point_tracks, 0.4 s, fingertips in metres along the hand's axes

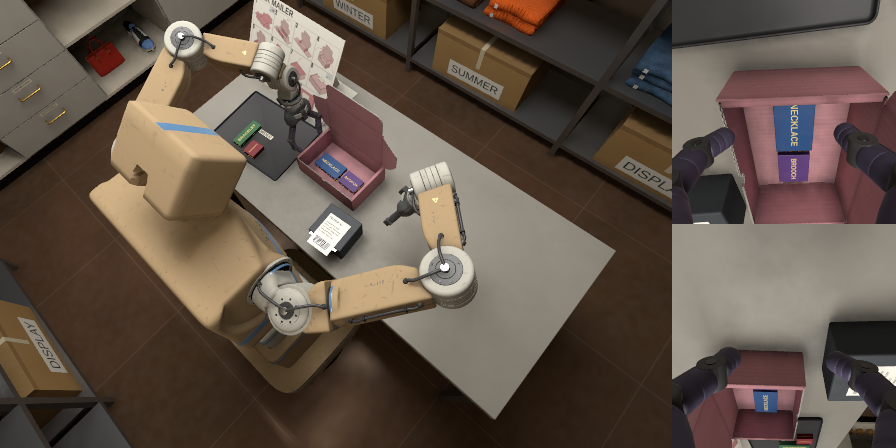R 172 -39 1073, -17 17 97, -68 69 -24, 64, tips 0 -41 146, 0 40 147. L -85 -268 1230, 25 52 82, 68 -69 24, 75, tips 0 46 146, 0 -45 147. Base. Camera 1125, -9 -40 -91
0: (412.9, 199.0, 0.957)
1: (406.9, 198.6, 1.083)
2: (387.3, 219.4, 1.063)
3 thumb: (0.000, -0.041, 0.146)
4 index: (0.000, 0.040, 0.147)
10: (295.7, 109.4, 1.132)
11: (318.5, 128.6, 1.241)
12: (297.7, 147.9, 1.219)
13 thumb: (0.000, 0.046, 0.146)
14 index: (0.000, -0.045, 0.147)
base: (0.000, 0.000, 0.000)

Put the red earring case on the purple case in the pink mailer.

0: (412.8, 198.8, 0.957)
1: (406.8, 198.5, 1.083)
2: (387.2, 219.3, 1.063)
3 thumb: (0.000, -0.040, 0.146)
10: (270.8, 96.4, 1.159)
11: (295.1, 116.3, 1.269)
12: (274.3, 135.0, 1.246)
13 thumb: (0.000, 0.047, 0.146)
